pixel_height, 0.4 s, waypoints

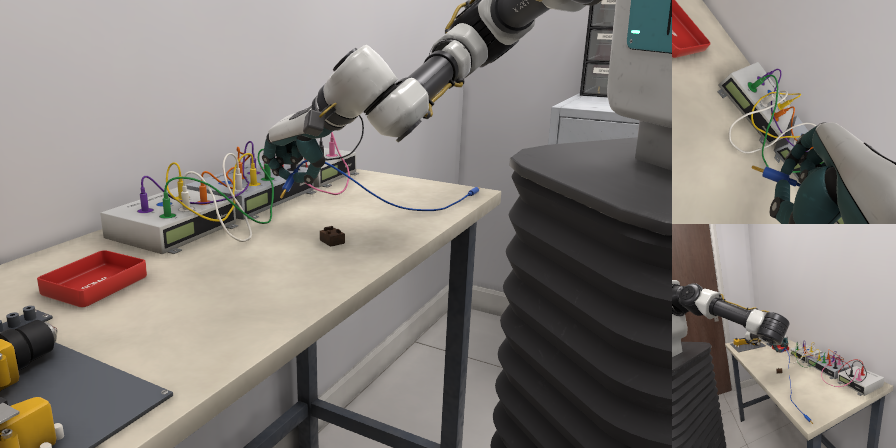R -71 286 1018, -3 95 31, -88 -17 44, 0, tips 18 35 106, 19 56 108, 7 45 63, -10 43 56, -22 42 51. Base. Camera 390, 0 33 94, 100 1 0

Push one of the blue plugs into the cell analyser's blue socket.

R277138148542515476499t501507497i501492496m500500500r500500500l501499500 B500500500
